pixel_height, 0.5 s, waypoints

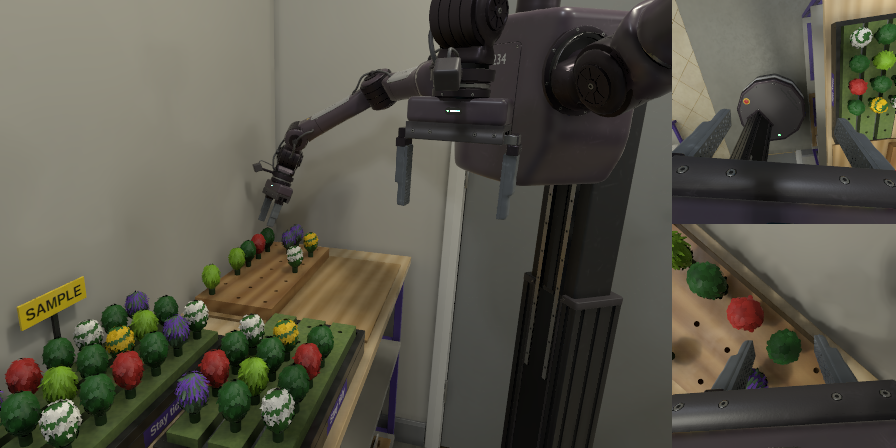R -207 401 1427, -34 92 -19, -49 0 87, 62. L 142 129 559, 0 100 0, -88 0 48, 110. Base. Camera 546, 1 28 96, 100 -2 0

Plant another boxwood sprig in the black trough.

R266238085500500500500 L450200417 B500500500
